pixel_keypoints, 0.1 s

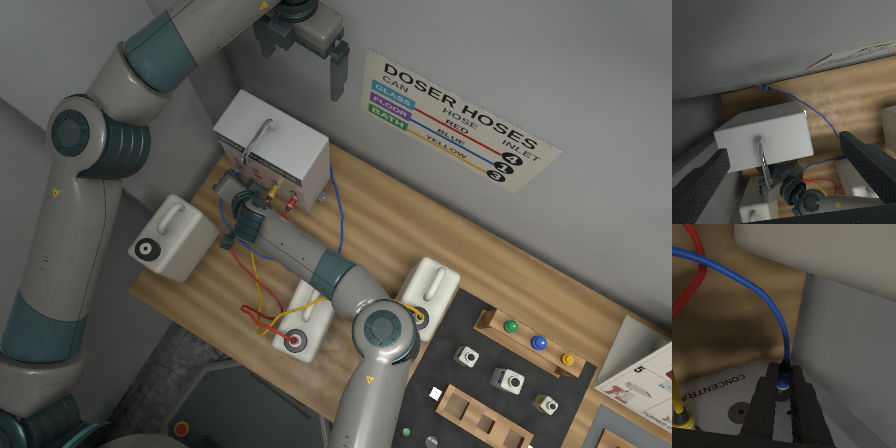R -243 -110 1177, -34 -42 84, -66 -54 -53, 14. L -55 -253 820, 0 24 97, 82 56 -13, 128. Camera 2000, 0 -24 -97

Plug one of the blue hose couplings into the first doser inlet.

R411446504406423501399415507 L460202501
